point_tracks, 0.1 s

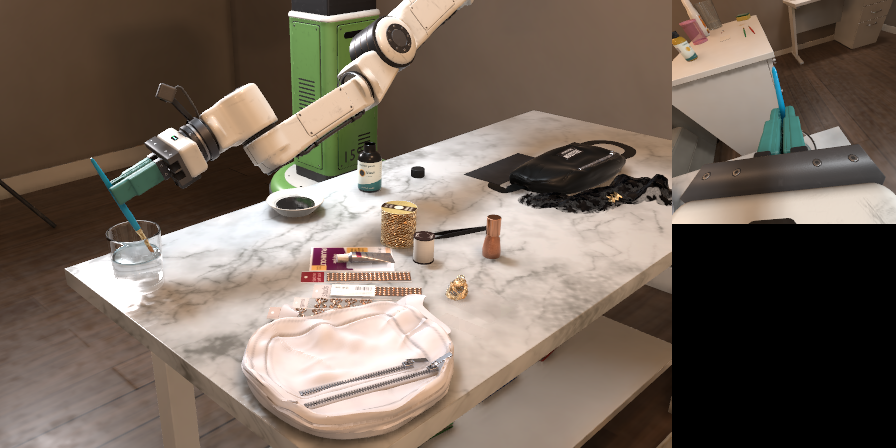R -313 -48 1065, -77 55 -31, -55 -34 77, 7. Camera 1209, -1 -91 -41
0: (188.0, 146.7, 1.103)
1: (121.7, 192.7, 1.055)
2: (115.7, 187.0, 1.076)

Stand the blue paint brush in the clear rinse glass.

0: (189.2, 159.6, 1.111)
1: (122.7, 205.0, 1.066)
2: (118.3, 200.7, 1.081)
